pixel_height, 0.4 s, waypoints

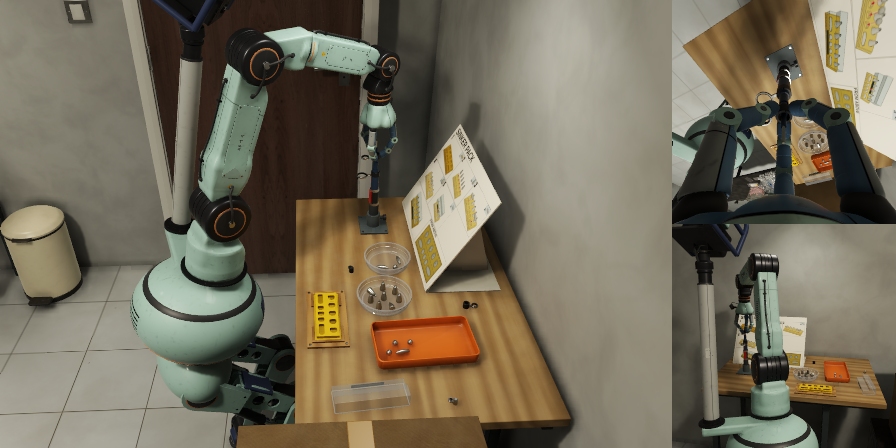R 112 750 1435, 0 100 1, 63 1 -78, 14, tips 0 -15 146, 13 7 146, -13 8 146. Base. Camera 987, 0 56 83, 100 0 0

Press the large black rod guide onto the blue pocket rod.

R375156227500499500486t500510495i488493493m513494493 B500500500
